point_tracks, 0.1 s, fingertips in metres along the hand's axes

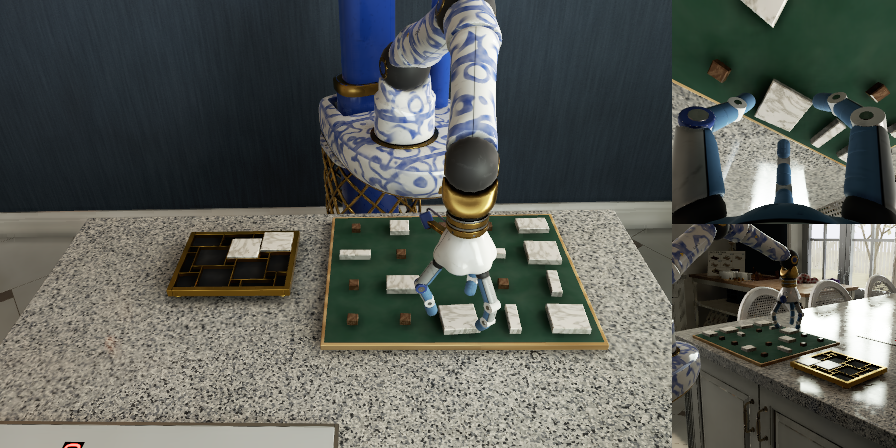R 197 128 941, 6 83 56, 100 -7 -1, 74, tips 0 -45 147, 39 22 146, -39 22 146. Base. Camera 694, -5 -82 -56
0: (464.6, 242.8, 0.874)
1: (430.3, 306.5, 0.941)
2: (489.9, 302.5, 0.940)
3 thumb: (0.000, -0.045, 0.147)
4 index: (0.039, 0.022, 0.146)
5 middle: (-0.039, 0.022, 0.146)
base: (0.000, 0.000, 0.000)

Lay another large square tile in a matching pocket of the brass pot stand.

0: (464.1, 248.8, 0.880)
1: (430.0, 311.7, 0.947)
2: (489.4, 307.7, 0.946)
5 middle: (-0.039, 0.021, 0.146)
